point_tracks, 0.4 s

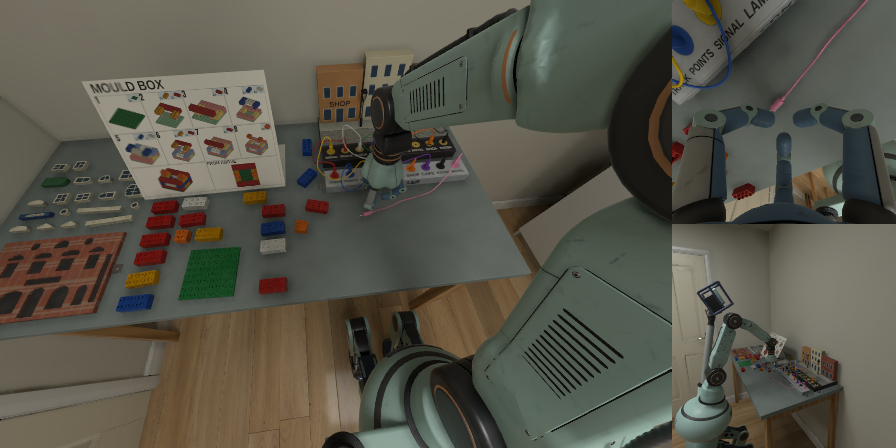R 105 -67 592, 1 50 87, 52 74 -43, 23, tips 0 -20 133, 17 10 133, -17 10 133. Base. Camera 552, 0 -50 -87
0: (383.0, 164.8, 0.488)
1: (370.0, 192.1, 0.601)
2: (379.8, 203.4, 0.582)
3: (0.000, -0.020, 0.133)
4: (0.017, 0.010, 0.133)
5: (-0.017, 0.010, 0.133)
base: (0.000, 0.000, 0.000)

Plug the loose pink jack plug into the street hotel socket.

0: (379.9, 173.2, 0.503)
1: (367.8, 198.3, 0.616)
2: (376.8, 209.9, 0.597)
3: (0.000, -0.021, 0.133)
4: (0.017, 0.010, 0.132)
5: (-0.017, 0.009, 0.132)
